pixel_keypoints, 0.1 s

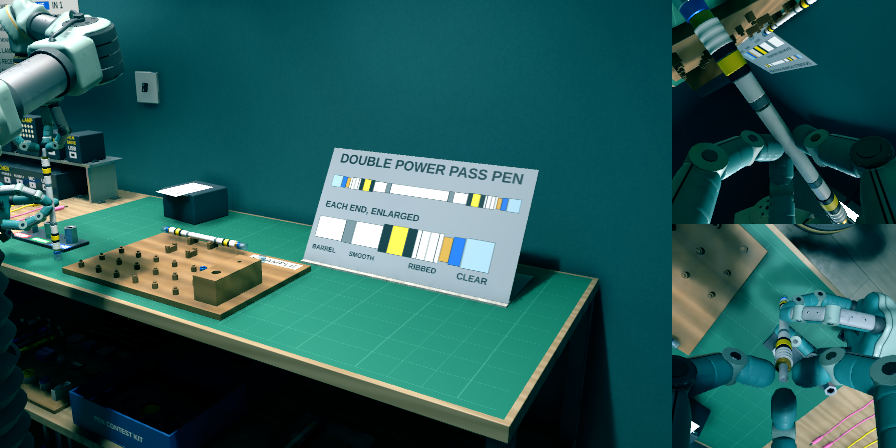R -564 -141 1231, 0 95 30, -94 -10 33, 14, tips 0 -16 132, 13 7 132, -13 7 132. L -568 -38 1255, 100 -1 1, -1 -29 96, 5, tips 0 16 147, 5 -6 143, -6 -6 144. Base. Camera 446, 0 -96 -29

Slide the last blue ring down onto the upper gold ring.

R215276486231373487214371485t500498500i502501501m498501501 L153473501215471499210475503t500480489i486512489m515511489 B500500500
